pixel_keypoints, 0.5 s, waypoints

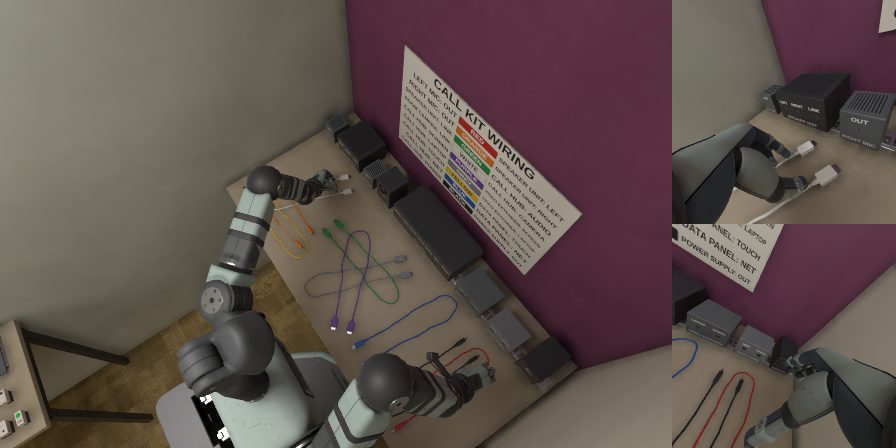R 335 375 1124, 4 22 98, 97 -24 1, 81, tips 13 -10 103, 18 89 104, 3 90 105, -11 90 102. L -7 -138 1548, 56 26 78, 18 89 -43, 18, tips 13 -18 105, 13 -61 106, 5 -36 63, -9 -34 55. Base. Camera 1411, -9 -42 -91

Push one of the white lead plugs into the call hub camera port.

R643726500t500500500 L486429520508454518505437520t500501500i500500500m500500500r501500500 B500500500
